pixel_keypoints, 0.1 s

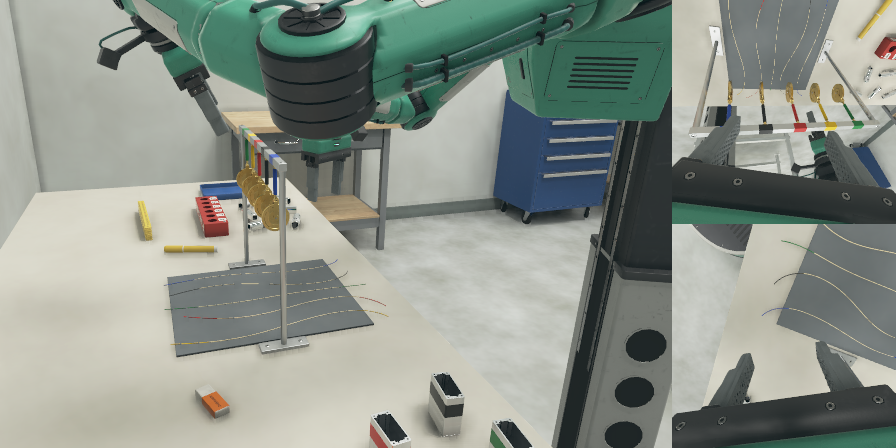R -24 -69 1135, -6 94 34, -61 24 -76, 70. L -190 -174 827, 32 70 64, -33 -55 76, 95. Base. Camera 1338, 2 -94 -34

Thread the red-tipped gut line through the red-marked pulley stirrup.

R497396465504474467484489465 L338259518366341514389377519 B500500500
